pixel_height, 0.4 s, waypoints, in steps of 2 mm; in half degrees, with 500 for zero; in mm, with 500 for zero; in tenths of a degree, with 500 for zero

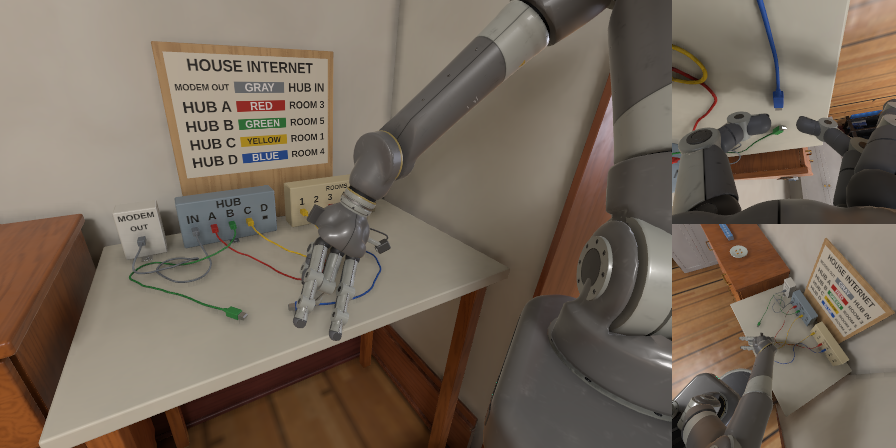R -50 355 476, -48 86 -17, 18 -9 -98, 31, tips 0 -28 158, 30 125 157, 0 26 160, -30 124 157. Base. Camera 1223, 0 42 91, 100 -1 0

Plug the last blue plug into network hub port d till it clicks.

R305306412501492500499t500499500i500500500m500500500 B500500500
